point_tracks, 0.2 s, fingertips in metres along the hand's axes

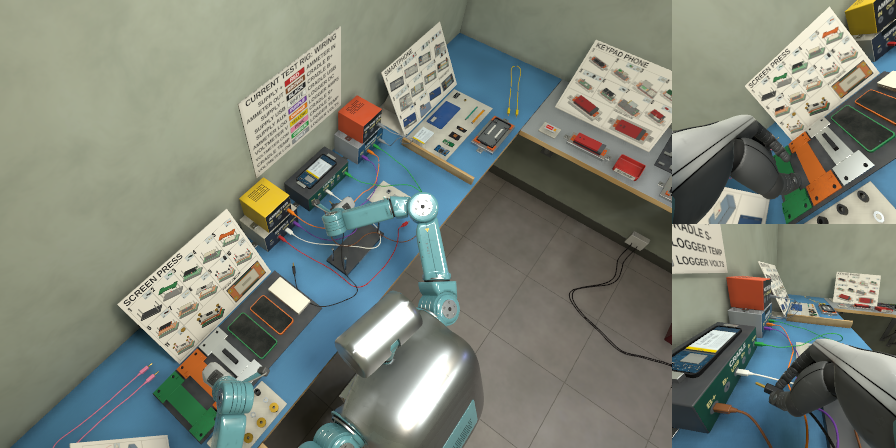R 0 -61 1671, -36 4 93, 79 -53 32, 0, tips 16 36 124, 16 57 125, 7 45 62. L -293 418 1215, 2 51 86, 81 49 -31, 11, tips 15 -28 124, 15 -65 126, 6 -43 74. Base. Camera 1474, -1 -53 -85
0: (347.7, 203.6, 1.559)
1: (332.9, 207.7, 1.667)
2: (337.3, 204.9, 1.674)
3 thumb: (0.016, 0.036, 0.124)
4 index: (0.016, 0.057, 0.125)
5 middle: (0.007, 0.045, 0.062)
10: (212.7, 370.6, 1.112)
11: (228.6, 384.6, 1.210)
12: (219.9, 377.5, 1.220)
13 thumb: (0.015, -0.028, 0.124)
14 index: (0.015, -0.065, 0.126)
15 middle: (0.006, -0.043, 0.074)
base: (0.000, 0.000, 0.000)

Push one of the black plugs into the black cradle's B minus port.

0: (347.9, 198.9, 1.597)
1: (332.3, 205.8, 1.702)
2: (336.0, 202.6, 1.710)
3 thumb: (0.018, 0.053, 0.118)
4 index: (0.019, 0.041, 0.119)
10: (212.6, 370.7, 1.112)
11: (228.4, 384.6, 1.210)
12: (219.8, 377.6, 1.220)
13 thumb: (0.016, -0.028, 0.124)
14 index: (0.015, -0.066, 0.125)
15 middle: (0.006, -0.044, 0.074)
